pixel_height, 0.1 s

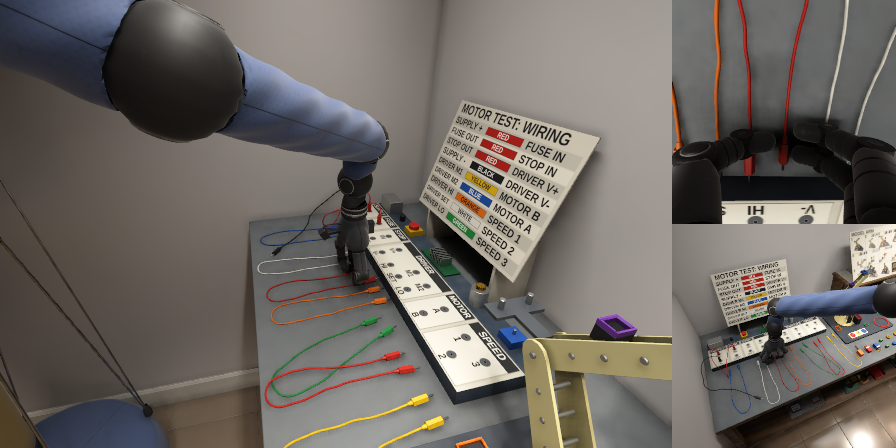R 41 534 729, 0 100 8, -26 -7 96, 19, tips 0 -21 158, 15 20 160, -15 20 160. Base. Camera 538, 0 47 88, 100 0 0

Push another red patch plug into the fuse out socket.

R354273002500500500501t500500500i500499500m500501500 B500500500
